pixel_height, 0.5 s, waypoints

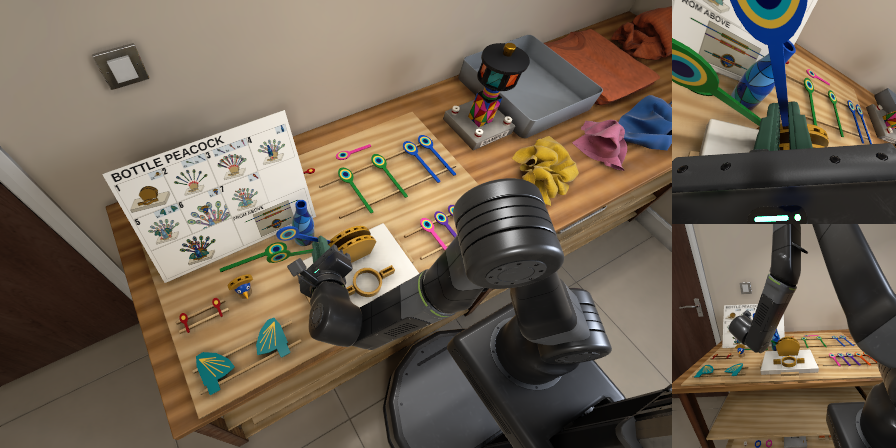R -23 786 439, -13 39 91, 67 -64 37, 9. Base. Camera 944, 1 85 53, 100 -2 0

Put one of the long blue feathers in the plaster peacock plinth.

R319242158500500500491 B500500500
